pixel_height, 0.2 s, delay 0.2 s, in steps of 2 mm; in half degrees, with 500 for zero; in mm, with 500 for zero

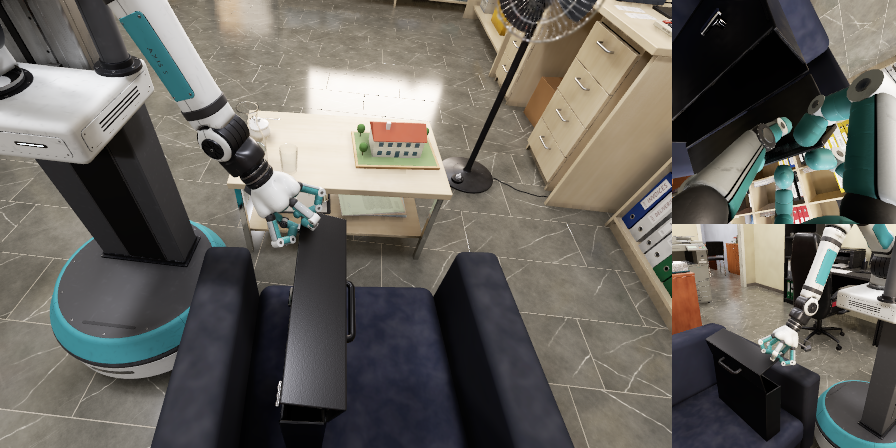R -25 561 468, 59 79 -16, 80 -60 -2, 20, tips 0 0 146, 26 -8 108, 17 22 111, -16 22 108, -25 -8 108. Camera 1312, 5 75 66, 100 -7 0

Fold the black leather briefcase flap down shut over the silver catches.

R287235357479518478500t500500500i500500500m499500500r500500501l500500501
